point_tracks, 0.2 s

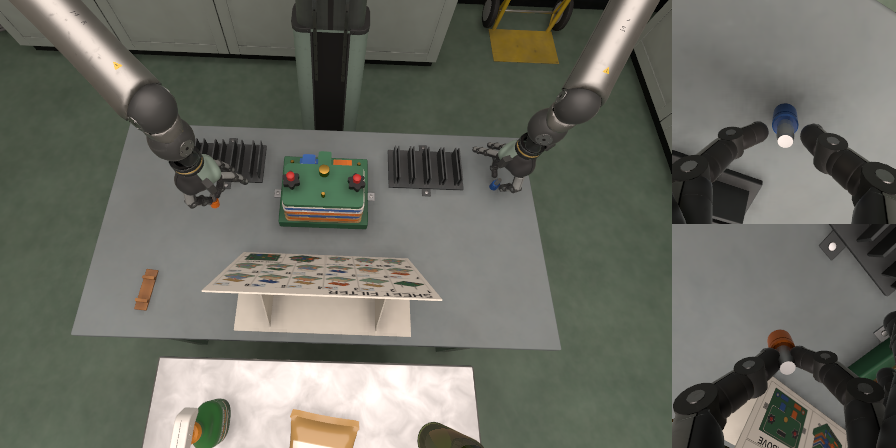R -288 -63 852, -2 36 93, 69 -67 27, 4, tips 0 -11 143, 23 78 145, 0 11 147, -23 80 144. L 441 -119 990, -2 36 93, 34 88 -34, 24, tips 0 22 145, 23 -102 130, 0 -19 146, -23 -102 130. Base. Camera 906, 3 -37 -93
0: (193.0, 170.1, 0.740)
1: (206.7, 199.1, 0.849)
2: (214.9, 192.3, 0.855)
3: (0.000, -0.011, 0.143)
4: (0.023, 0.078, 0.145)
5: (0.000, 0.011, 0.147)
6: (-0.023, 0.080, 0.144)
10: (520.4, 154.8, 0.878)
11: (502.4, 185.5, 0.982)
12: (494.5, 172.0, 0.997)
13: (0.000, 0.022, 0.145)
14: (0.023, -0.102, 0.130)
15: (0.000, -0.019, 0.146)
16: (-0.023, -0.102, 0.130)
base: (0.000, 0.000, 0.000)

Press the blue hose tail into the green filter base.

0: (203.4, 147.4, 0.721)
1: (217.3, 179.4, 0.831)
2: (223.0, 172.9, 0.837)
3: (0.000, 0.016, 0.128)
4: (0.023, 0.077, 0.145)
5: (0.000, -0.033, 0.114)
6: (-0.023, 0.078, 0.145)
10: (520.2, 154.9, 0.878)
11: (502.3, 185.7, 0.982)
12: (494.3, 172.1, 0.997)
13: (0.000, 0.022, 0.146)
14: (0.023, -0.103, 0.129)
15: (0.000, -0.020, 0.147)
16: (-0.023, -0.103, 0.129)
